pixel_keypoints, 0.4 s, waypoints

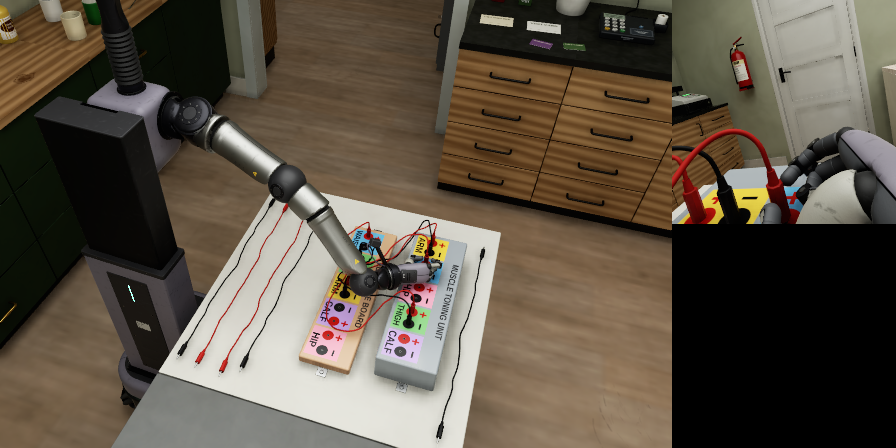R 234 89 1482, 47 -30 83, 88 15 -44, 10, tips 15 23 91, 14 55 92, 6 37 60, -8 34 54. Base. Camera 1185, 1 -72 -69

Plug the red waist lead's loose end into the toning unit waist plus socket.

R575573494587543493595547496t500500500i500501500m500500501r500500501 B500500500
